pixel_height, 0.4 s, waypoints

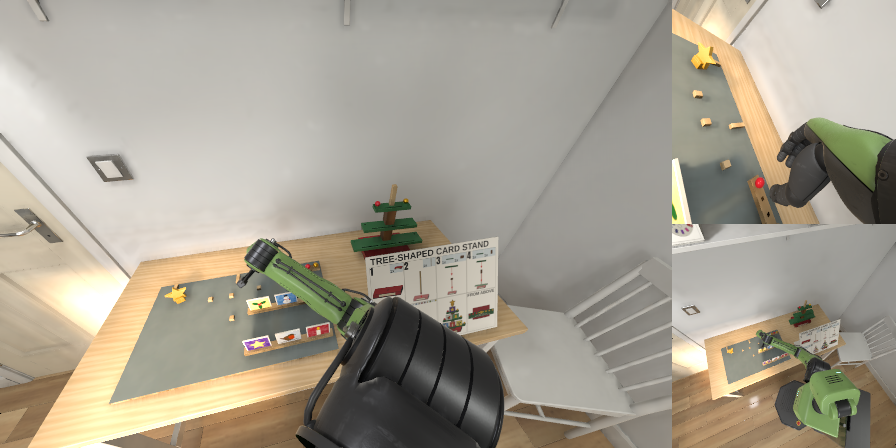R -237 585 511, 14 94 30, -68 -13 72, 33, tips 15 23 124, 24 71 126, 6 71 125, -10 40 66. Base. Head -60 39. Camera 719, 0 63 78, 100 0 0

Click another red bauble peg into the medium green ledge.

R271266070498501499499t500500500i500499500r500500500 B500500500 E500500
